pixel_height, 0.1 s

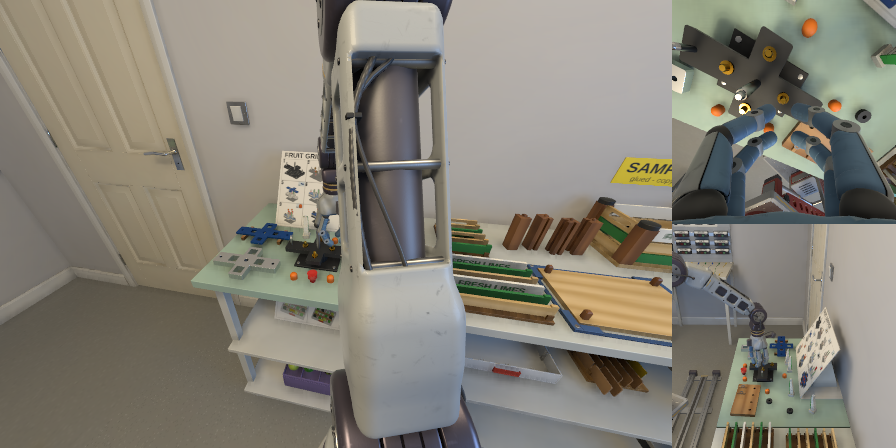R -5 403 595, 0 100 1, 94 0 33, 16, tips 18 -16 146, 18 16 147, -18 16 147, -18 -17 147. Base. Head -52 31. Camera 511, 0 51 86, 100 0 0

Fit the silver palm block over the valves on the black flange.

R333230131500500500501t500500500i500500499m500499500r500500500 B500500500
